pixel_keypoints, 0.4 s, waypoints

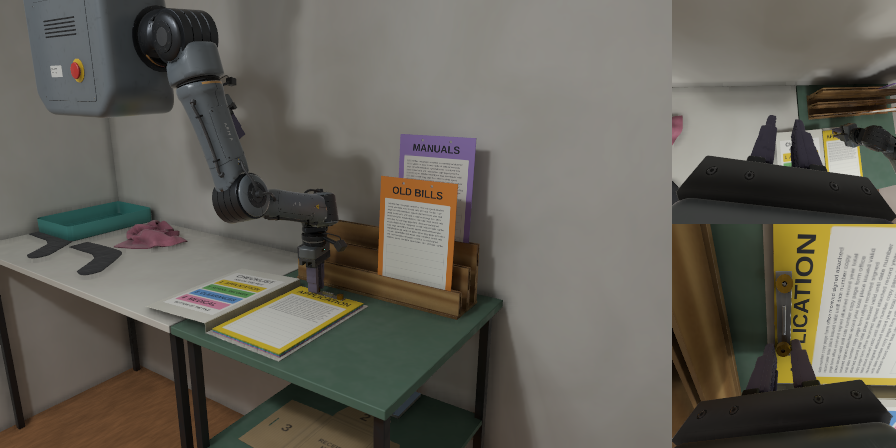R -55 171 1510, 2 96 27, -42 25 -87, 23. L -303 -275 1664, 44 76 47, 64 10 -76, 24. Base. Camera 595, -1 -96 -26

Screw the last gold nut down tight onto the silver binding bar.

R478529500481588497478594502 L379313500 B500500500
